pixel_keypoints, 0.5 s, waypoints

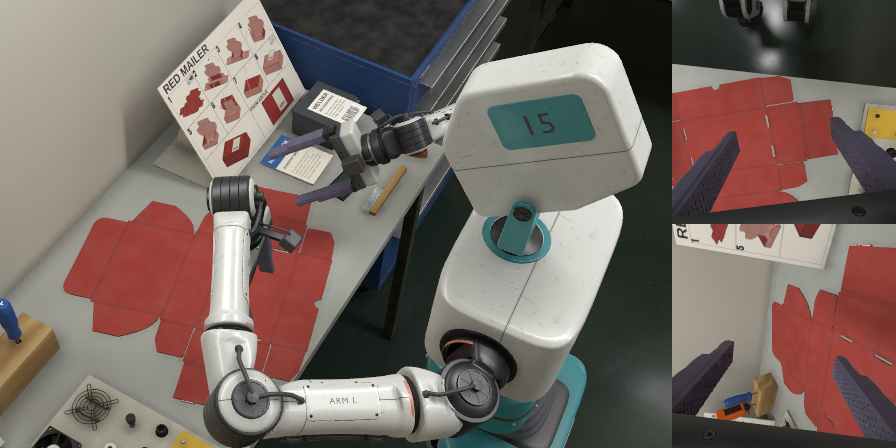R -92 -92 1736, -90 28 32, 42 72 55, 109. L -131 115 1458, 6 59 81, -24 79 -56, 100. Base. Camera 1477, 6 -63 -78

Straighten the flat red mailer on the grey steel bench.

R491395495430403515455451497 L390564519411619541411602502 B500500500
